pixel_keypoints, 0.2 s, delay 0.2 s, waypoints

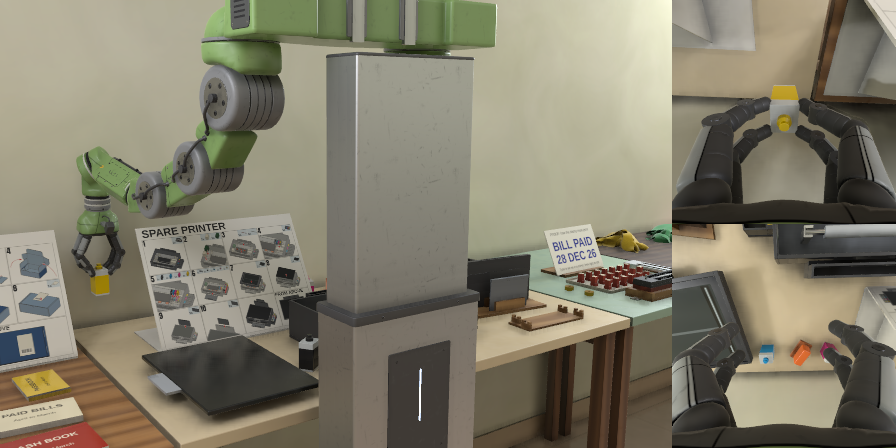R 120 12 1964, 0 98 17, -83 9 -55, 99, tips 19 -58 146, 18 58 146, -18 57 147, -18 -57 146. L -575 108 1754, -6 97 25, -82 10 -57, 27, tips 18 22 146, 18 -21 146, -18 -21 146, -18 22 146. Base. Camera 567, 0 -99 -17

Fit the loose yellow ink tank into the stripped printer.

R544440500559502499526509501t500499500i500500500m500500500r500500500 L263473484256547486270544482t500485494i500523491m500522491r500478491 B500500500
